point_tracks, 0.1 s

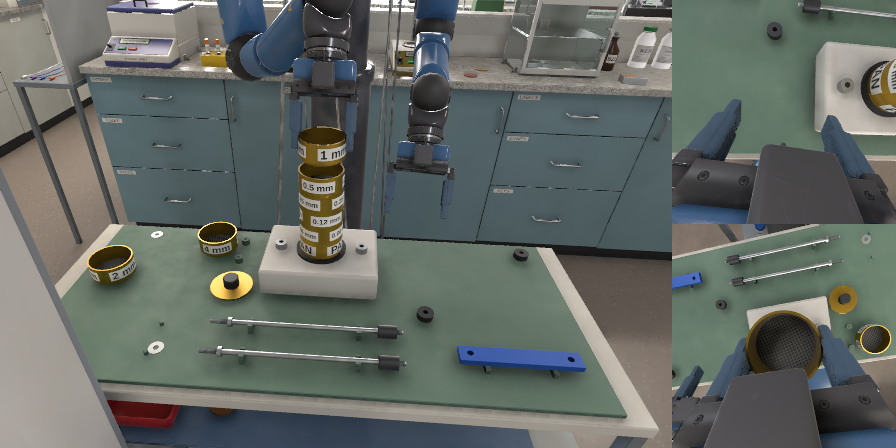R -22 -130 684, -5 99 15, -100 -5 4, 75. L 152 -28 814, -13 99 -1, -98 -12 14, 94. Base. Camera 547, 2 -83 -56
0: (324.6, 63.0, 0.666)
1: (351.0, 142.8, 0.683)
2: (291.6, 140.0, 0.686)
10: (422.7, 145.9, 0.815)
11: (384.9, 205.0, 0.821)
12: (445.4, 212.1, 0.806)
base: (0.000, 0.000, 0.000)

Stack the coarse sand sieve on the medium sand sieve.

0: (324.6, 66.0, 0.669)
1: (347.9, 145.3, 0.685)
2: (294.8, 142.7, 0.689)
10: (422.7, 145.9, 0.815)
11: (384.9, 204.9, 0.821)
12: (445.5, 212.0, 0.806)
